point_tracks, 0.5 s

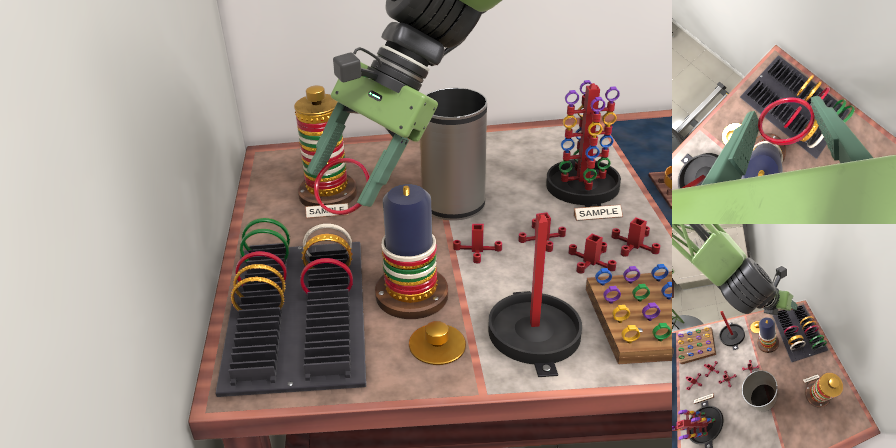R 5 -47 881, -45 87 20, -76 -49 42, 68. Base. Camera 1515, -10 -82 -57
0: (385.5, 93.4, 0.857)
1: (368.1, 201.2, 0.862)
2: (311.7, 166.9, 0.899)
base: (0.000, 0.000, 0.000)

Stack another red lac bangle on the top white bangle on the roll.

0: (440.8, 96.1, 0.884)
1: (395.5, 187.2, 0.860)
2: (352.9, 152.3, 0.912)
